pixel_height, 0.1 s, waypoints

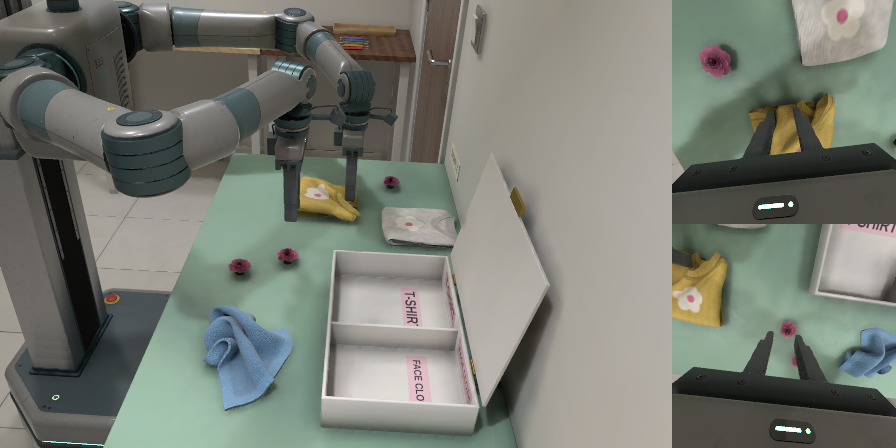R -65 600 995, 0 100 0, -5 0 -100, 39. L 60 693 1238, -1 100 -7, -4 -7 -100, 36. Base. Camera 723, 2 54 84, 100 -4 0

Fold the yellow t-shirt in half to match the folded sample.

R291208122500500500499 L349192028500499499500 B499500500
